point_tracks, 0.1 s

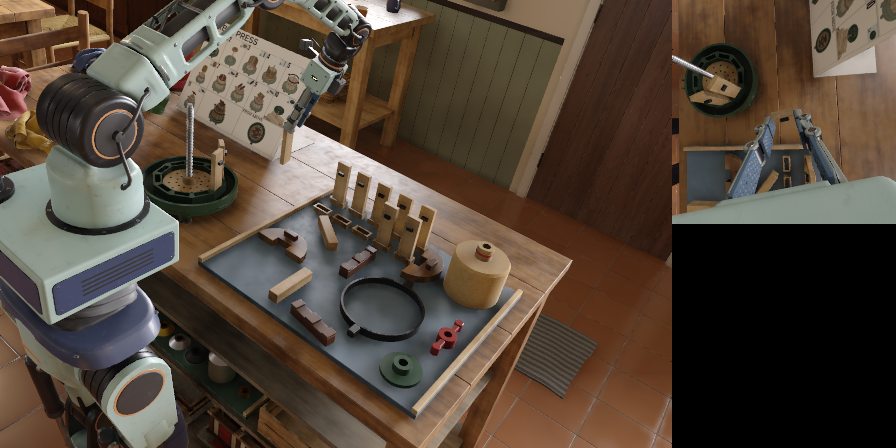R -98 -252 1444, -47 62 63, 45 -45 77, 34. Base. Camera 830, 15 -81 -56
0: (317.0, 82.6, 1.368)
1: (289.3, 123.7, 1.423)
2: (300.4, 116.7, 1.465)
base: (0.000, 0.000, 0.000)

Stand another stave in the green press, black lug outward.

0: (302.8, 74.0, 1.395)
1: (278.6, 114.6, 1.451)
2: (280.5, 111.4, 1.468)
